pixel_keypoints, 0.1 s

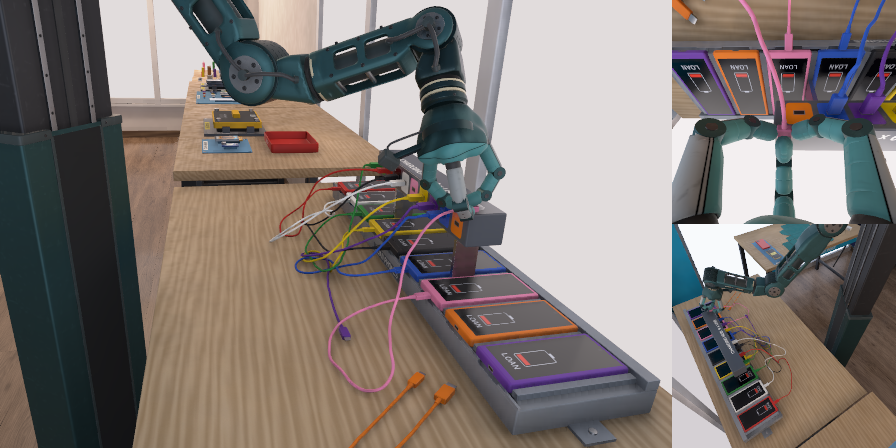R 190 -17 724, 33 85 41, 26 -50 83, 8, tips 0 -17 136, 15 9 136, -2 1 129. Base. Camera 412, 4 -93 -36

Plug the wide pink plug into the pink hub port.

R612375505631496510631486500t500507496i490495494m502499504 B500500500
